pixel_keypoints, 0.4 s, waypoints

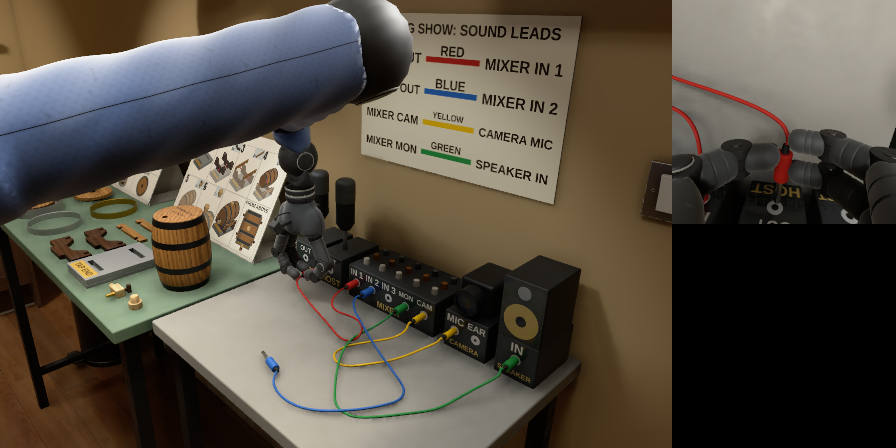R -67 113 1182, 3 92 39, -73 -25 63, 6, tips 0 -15 158, 15 13 160, -15 15 160. Camera 595, 0 -93 -37

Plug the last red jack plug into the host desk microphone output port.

R468505508474583510468580506t500503499i500497498m500495498
